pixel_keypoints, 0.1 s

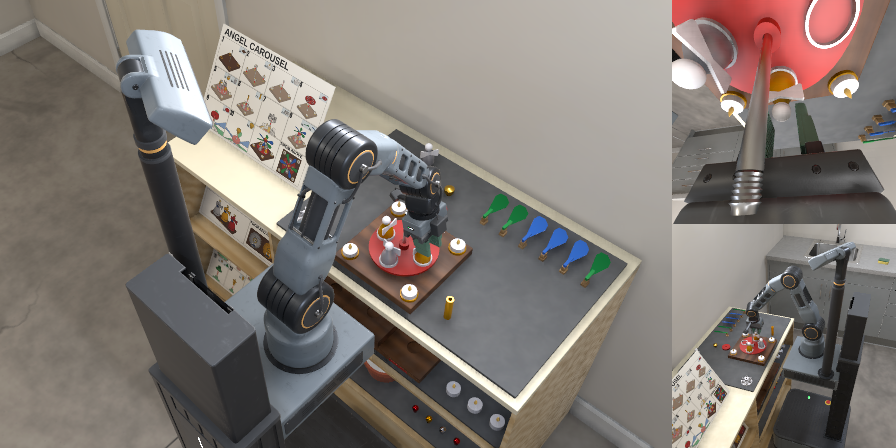R 213 48 1672, 18 75 64, 68 -56 47, 29. Base. Camera 1421, -2 -65 -76

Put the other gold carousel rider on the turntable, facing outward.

R585470500583539499598519501 B500500500
